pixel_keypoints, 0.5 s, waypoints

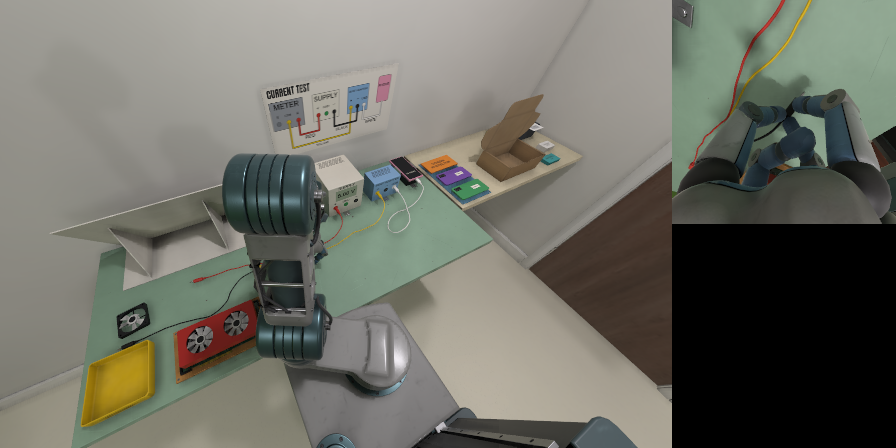R -102 124 774, -10 64 76, 22 76 -61, 1, tips 0 -9 157, 29 0 157, 0 11 157, 23 0 99. Base. Head -28 51. Camera 736, 0 -62 -78

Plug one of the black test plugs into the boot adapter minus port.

R473520500473550497474554505t500510496i500500500m500484490r500500501 E501500
